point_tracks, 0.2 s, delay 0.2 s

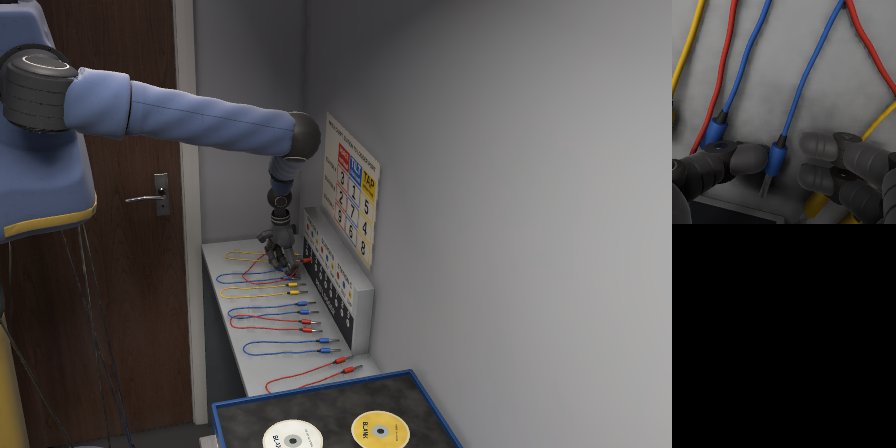R -170 149 2216, 1 88 47, -53 -40 75, 25, tips 0 -25 159, 15 21 159, -15 23 160. Base. Camera 1144, 6 -89 -45
0: (280.8, 236.6, 2.159)
1: (285.8, 272.0, 2.199)
2: (279.3, 265.8, 2.233)
3: (0.000, -0.025, 0.159)
4: (0.015, 0.021, 0.159)
5: (-0.015, 0.023, 0.160)
base: (0.000, 0.000, 0.000)

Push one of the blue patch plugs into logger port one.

0: (280.6, 236.3, 2.159)
1: (284.6, 270.7, 2.204)
2: (280.0, 266.3, 2.227)
3: (0.000, -0.019, 0.159)
4: (0.015, 0.016, 0.160)
5: (-0.015, 0.015, 0.160)
